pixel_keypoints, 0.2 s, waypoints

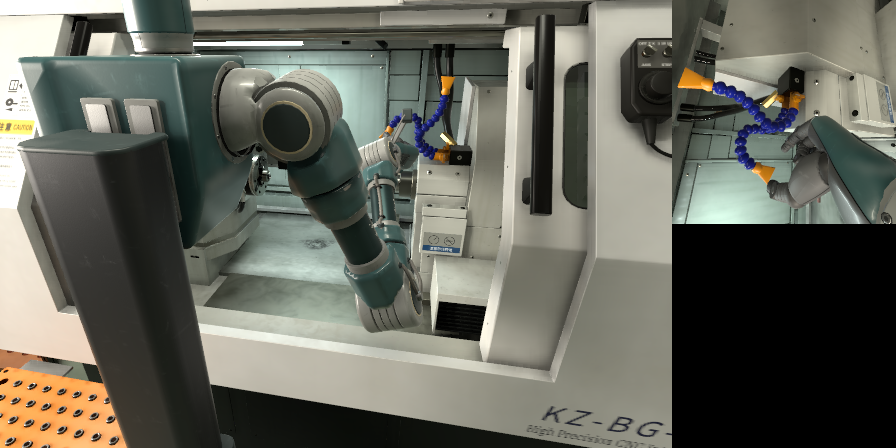R 160 -224 995, -14 -54 83, 87 33 36, 27, tips 15 17 124, 15 76 126, 6 43 75, -10 40 66, -21 39 60. Camera 1480, 0 -91 -42

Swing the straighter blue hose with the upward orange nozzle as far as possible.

R584384482569357492583366482t501500501i500500500m500500500r500500499l500500500
